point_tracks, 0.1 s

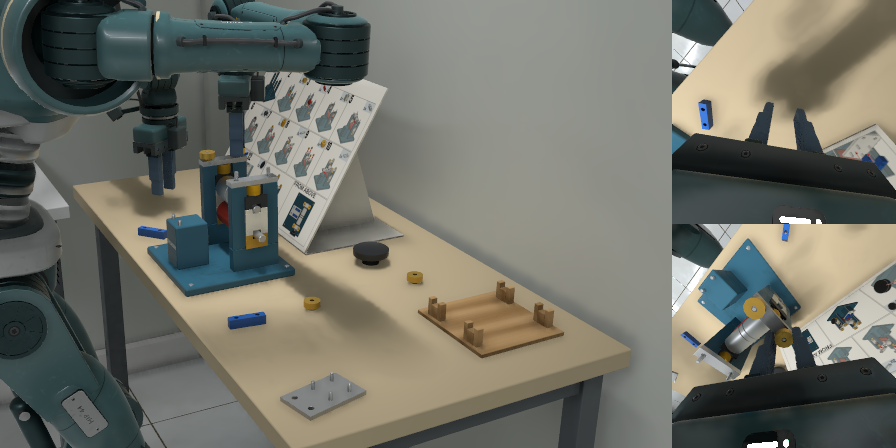R -160 -126 1467, -2 93 36, -2 -36 93, 24. L -318 -71 1672, -2 94 35, 38 -32 87, 30. Base. Camera 576, 1 -94 -35
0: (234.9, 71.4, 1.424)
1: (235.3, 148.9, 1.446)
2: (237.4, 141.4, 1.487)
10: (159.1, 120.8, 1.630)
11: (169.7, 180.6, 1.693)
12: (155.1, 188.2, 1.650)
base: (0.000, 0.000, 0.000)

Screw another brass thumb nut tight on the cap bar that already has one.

0: (235.1, 71.3, 1.425)
1: (231.1, 147.5, 1.453)
2: (242.7, 142.8, 1.480)
10: (159.1, 120.6, 1.630)
11: (169.7, 180.4, 1.694)
12: (155.1, 188.0, 1.650)
